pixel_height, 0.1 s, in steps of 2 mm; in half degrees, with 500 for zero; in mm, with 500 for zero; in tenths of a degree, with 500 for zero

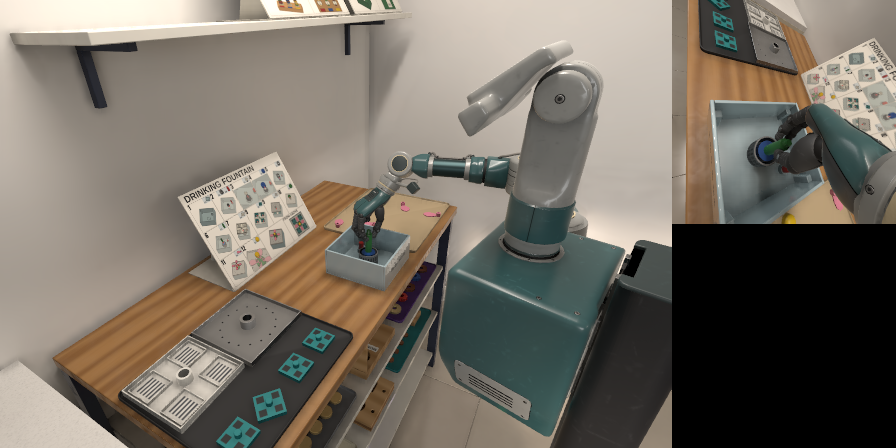R 78 576 975, 0 100 0, -94 0 -34, 12, tips 14 34 124, 24 60 125, 7 61 125, -10 40 61, -21 40 55. Base. Camera 1565, -2 48 88, 100 3 0

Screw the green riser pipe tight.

R368234494500545501488t503518494i498491497m499491496r500501497l500500498 B500500500
